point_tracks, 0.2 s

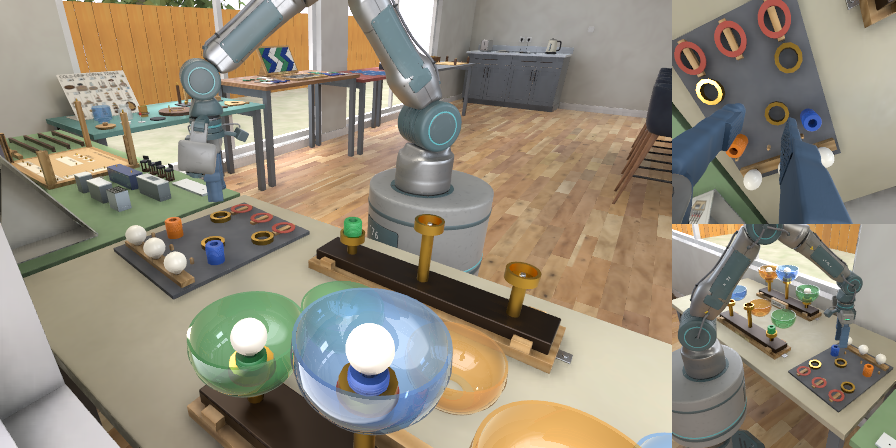R -271 -64 897, -1 90 44, 18 43 -88, 48. Base. Camera 484, 1 -90 -44
0: (207.6, 141.9, 0.845)
1: (216.1, 189.0, 0.928)
2: (213.3, 200.3, 0.867)
base: (0.000, 0.000, 0.000)

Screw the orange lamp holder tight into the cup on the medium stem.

0: (188.2, 147.7, 0.866)
1: (195.2, 193.4, 0.948)
2: (196.2, 204.4, 0.890)
